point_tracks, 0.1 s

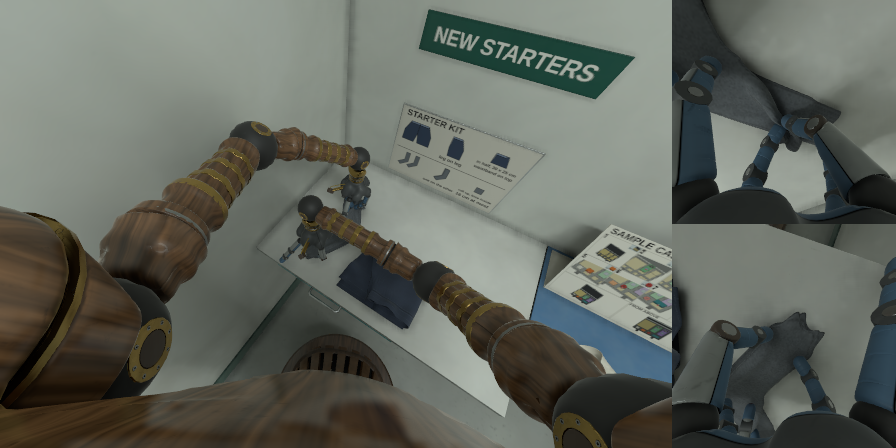R -80 97 1012, 0 52 85, -43 -77 47, 50, tips 0 -35 179, 146 0 158, 0 35 179, -145 0 158. L 81 -85 1114, 0 53 85, -89 -39 24, 0, tips 0 8 179, 115 0 177, 0 -10 179, -116 0 177. Base. Head 10 58. Camera 1735, 0 -52 -85
0: (313.4, 232.3, 0.910)
1: (319.0, 253.6, 0.996)
2: (312.3, 239.8, 1.029)
3: (0.000, -0.035, 0.179)
4: (0.146, 0.000, 0.158)
5: (0.000, 0.035, 0.179)
6: (-0.145, 0.000, 0.158)
10: (354.6, 187.2, 1.012)
11: (350.7, 203.5, 1.116)
12: (354.7, 205.1, 1.111)
13: (0.000, 0.008, 0.179)
14: (0.115, 0.000, 0.177)
15: (0.000, -0.010, 0.179)
16: (-0.116, 0.000, 0.177)
base: (0.000, 0.000, 0.000)
head: (0.176, 1.014)

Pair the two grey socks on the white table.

0: (313.2, 232.2, 0.908)
1: (318.8, 253.6, 0.993)
2: (312.1, 239.7, 1.027)
5: (0.001, 0.036, 0.180)
10: (354.6, 187.2, 1.012)
11: (350.7, 203.5, 1.116)
12: (354.7, 205.2, 1.111)
13: (0.000, -0.023, 0.157)
15: (0.000, 0.032, 0.144)
16: (-0.115, 0.000, 0.177)
head: (0.173, 1.014)
